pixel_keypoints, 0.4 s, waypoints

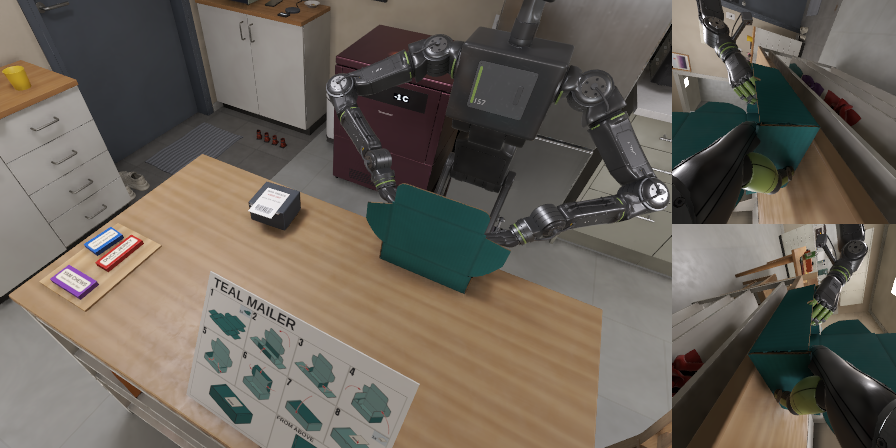R 162 32 1134, -30 94 15, 86 33 -38, 5, tips 15 42 124, 20 62 125, 4 63 123, -12 64 120, -27 76 109. L 379 124 1054, -36 91 19, 87 41 -29, 6, tips 15 -41 124, 21 -61 124, 4 -62 125, -13 -63 121, -27 -66 109. Base. Camera 1702, 3 -70 -71

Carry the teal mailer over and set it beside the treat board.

R567459505551515503556518506t506516494i500495499m499495499r501498499l500500500 L653510510638571510632567508t501485494i500503499m500500500r500500500l500500500 B500500500
